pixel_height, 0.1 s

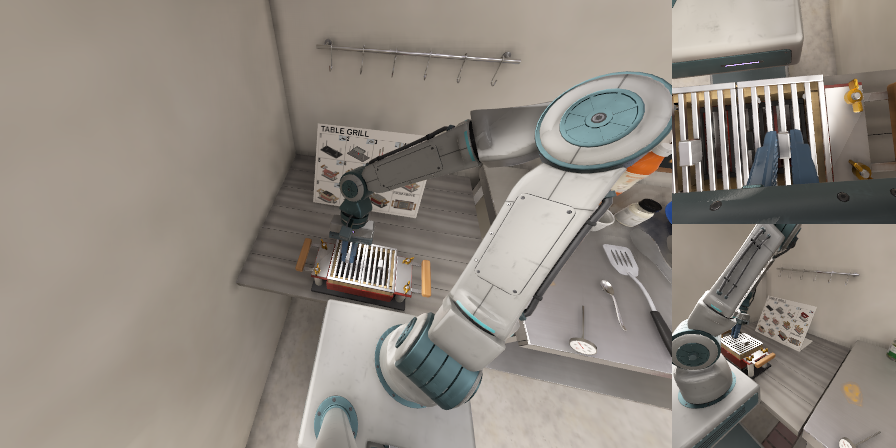R 35 574 287, -8 93 -36, -98 0 21, 12. Base. Camera 719, 0 82 57, 100 0 0

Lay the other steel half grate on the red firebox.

R347256144500500501511
